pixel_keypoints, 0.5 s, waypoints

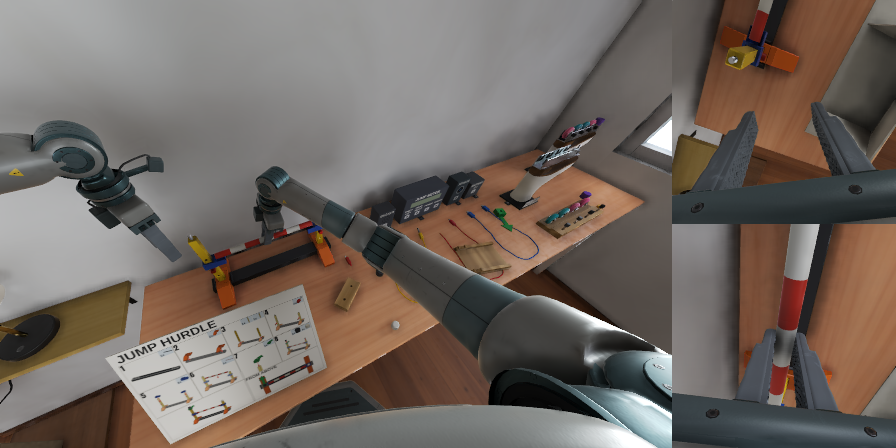R -242 49 780, -30 61 74, 43 78 -46, 19. L -408 58 537, -1 66 75, 83 43 -37, 60. Base. Head -9 48. Camera 789, 0 -66 -75

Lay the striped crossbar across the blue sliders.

R434494521430521513433528525 L297483500339547500321523500 B500500500
